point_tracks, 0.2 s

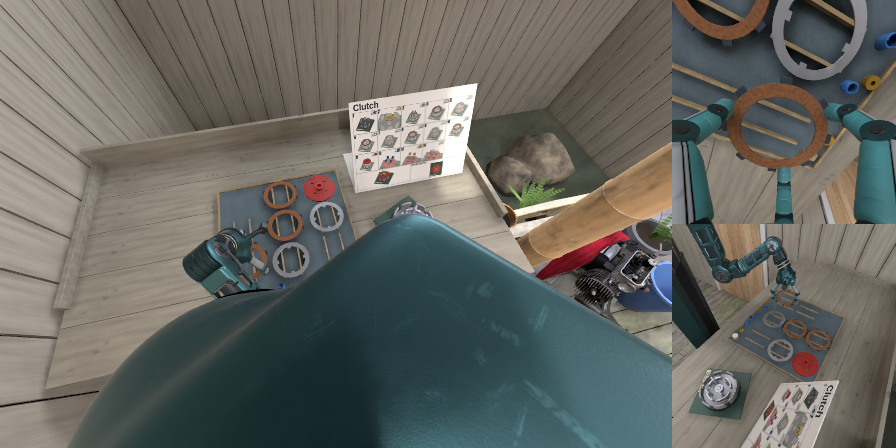R -256 114 724, 0 46 89, 13 88 -45, 108, tips 0 -70 152, 51 29 152, -51 29 152. Base. Head -53 63. Camera 776, 0 -46 -89
0: (229.8, 247.4, 0.618)
1: (245.8, 242.5, 0.753)
2: (244.4, 285.3, 0.695)
3: (0.000, -0.070, 0.152)
4: (0.051, 0.029, 0.152)
5: (-0.051, 0.029, 0.152)
base: (0.000, 0.000, 0.000)
head: (-0.918, 1.097)

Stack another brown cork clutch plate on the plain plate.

0: (249.0, 241.3, 0.620)
1: (264.0, 239.6, 0.752)
2: (258.7, 277.3, 0.701)
3: (0.000, -0.056, 0.153)
4: (0.043, 0.024, 0.152)
5: (-0.042, 0.024, 0.152)
base: (0.000, 0.000, -0.001)
head: (-0.916, 1.097)
